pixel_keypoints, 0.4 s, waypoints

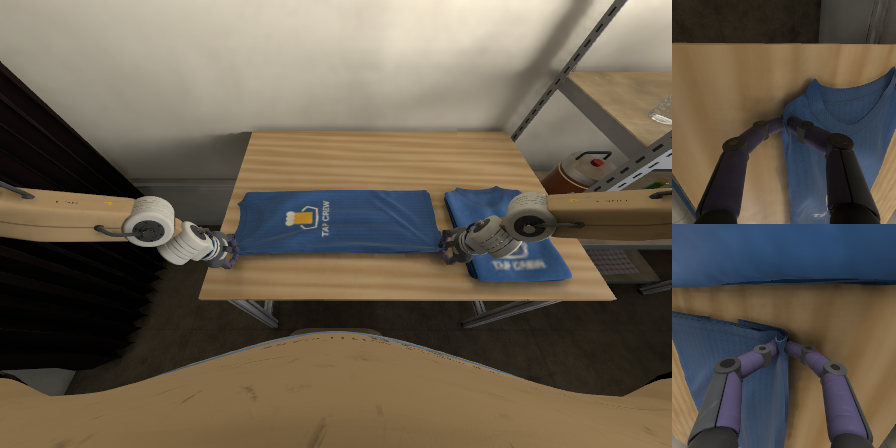R 326 78 688, 0 22 98, 0 98 -22, 1, tips 0 -11 144, 0 7 144. L -305 89 680, 0 22 98, 0 -98 22, 0, tips 0 10 144, 0 -6 144. Base. Head 0 57. Camera 645, 0 -54 -84

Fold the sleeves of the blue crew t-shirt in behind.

R626529502604533500605538503t500520489i500472482 L379536500400537500399547500t500479489i500530481 B500500500
